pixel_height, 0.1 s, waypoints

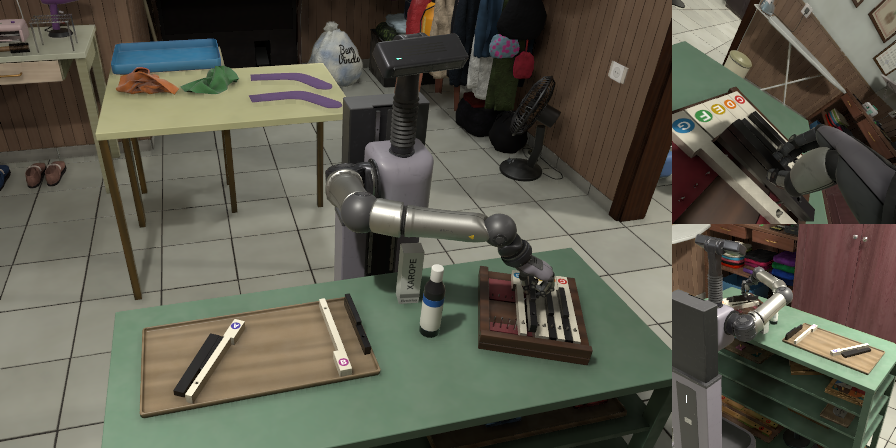R 456 848 1015, 5 99 10, 98 -3 -21, 8, tips 12 30 104, 19 50 105, 6 50 105, -9 36 47. Base. Camera 945, 1 55 83, 100 -2 0

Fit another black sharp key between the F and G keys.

R531292091501500500492t501515494i499492497m499493497r500499500 B500500500
